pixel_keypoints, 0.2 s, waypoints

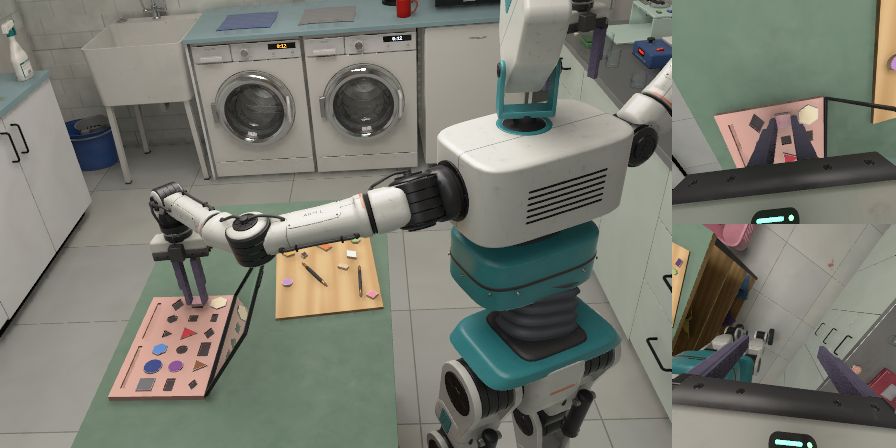R 551 -344 1476, 8 83 55, 92 -27 27, 128. L -330 175 1477, 15 89 42, 99 -10 -13, 26. Base. Camera 963, -8 -83 -55

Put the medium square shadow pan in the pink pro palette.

R736206500 L348544501365610502357610499 B500500500
